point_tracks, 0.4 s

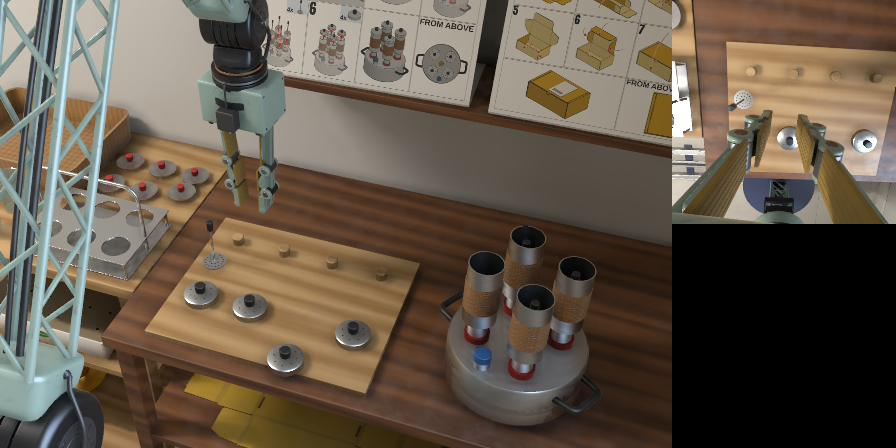R -148 -53 1518, 2 77 64, 91 25 -34, 36. Camera 1145, 0 -76 -64
0: (246.0, 137.0, 1.441)
1: (238.2, 189.3, 1.527)
2: (265.9, 197.0, 1.508)

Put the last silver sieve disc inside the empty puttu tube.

0: (202.8, 143.5, 1.488)
1: (196.4, 193.3, 1.575)
2: (222.8, 201.3, 1.557)
